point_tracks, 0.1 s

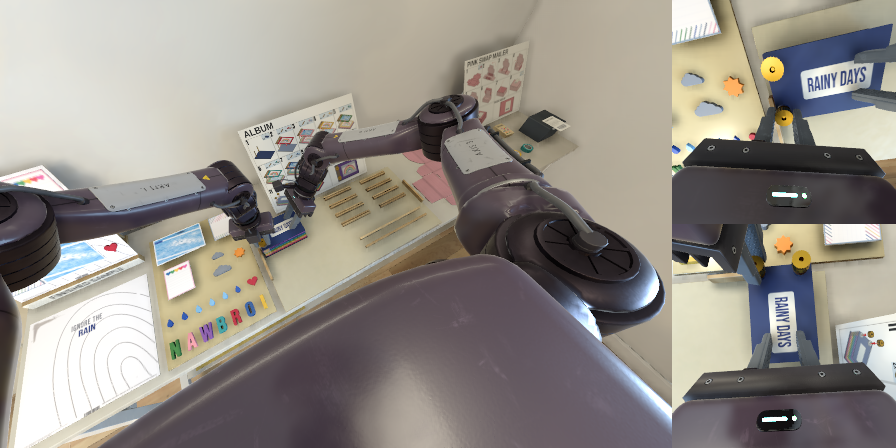R -153 -11 748, -43 67 60, -51 -73 45, 34. L -231 56 699, 0 53 85, 97 -20 13, 24. Base. Head -31 58. Camera 700, 0 -53 -85
0: (301.5, 192.8, 0.676)
1: (292.6, 225.8, 0.736)
2: (285.8, 214.0, 0.760)
10: (248.6, 220.4, 0.597)
11: (268.2, 239.5, 0.702)
12: (253.9, 242.5, 0.696)
base: (0.000, 0.000, 0.000)
head: (-0.537, 1.012)

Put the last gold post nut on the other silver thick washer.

0: (301.7, 193.5, 0.679)
1: (293.0, 226.4, 0.739)
2: (286.2, 214.6, 0.763)
10: (248.7, 220.4, 0.598)
11: (264.3, 241.7, 0.699)
12: (258.2, 240.3, 0.701)
